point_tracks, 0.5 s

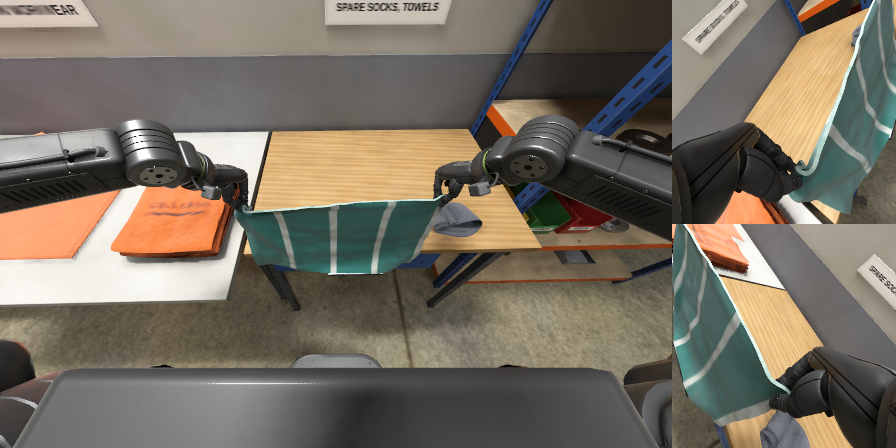R 235 -54 503, 4 63 77, -45 -68 58, 0, tips 14 33 105, 23 41 105, 6 39 105, -8 36 47, -18 35 42. L -210 -47 499, -4 64 77, -41 69 -59, 0, tips 16 -26 105, 20 -40 105, 5 -36 104, -9 -36 47, -19 -35 43. Base. Head 0 55. Camera 1402, 0 -57 -82
0: (460.8, 152.2, 0.410)
1: (442.8, 201.9, 0.497)
2: (436.4, 196.4, 0.509)
3: (0.014, 0.033, 0.105)
4: (0.023, 0.041, 0.105)
5: (0.006, 0.039, 0.105)
6: (-0.008, 0.036, 0.047)
7: (-0.018, 0.035, 0.042)
10: (222.0, 155.3, 0.407)
11: (237.7, 205.0, 0.494)
12: (243.6, 199.3, 0.505)
13: (0.016, -0.026, 0.105)
14: (0.020, -0.040, 0.105)
15: (0.005, -0.036, 0.104)
16: (-0.009, -0.036, 0.047)
17: (-0.019, -0.035, 0.043)
base: (0.000, 0.000, 0.000)
head: (0.000, 0.960)

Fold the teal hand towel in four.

0: (442.2, 130.3, 0.494)
1: (424.7, 171.9, 0.592)
2: (420.3, 166.8, 0.602)
3: (0.016, 0.059, 0.093)
4: (0.016, 0.029, 0.100)
5: (0.004, 0.028, 0.098)
6: (-0.009, 0.036, 0.047)
7: (-0.018, 0.034, 0.043)
10: (236.7, 132.1, 0.490)
11: (252.8, 173.9, 0.588)
12: (256.5, 168.6, 0.598)
13: (0.015, -0.051, 0.095)
14: (0.015, -0.028, 0.099)
15: (0.003, -0.029, 0.099)
17: (-0.018, -0.035, 0.043)
head: (-0.003, 0.959)
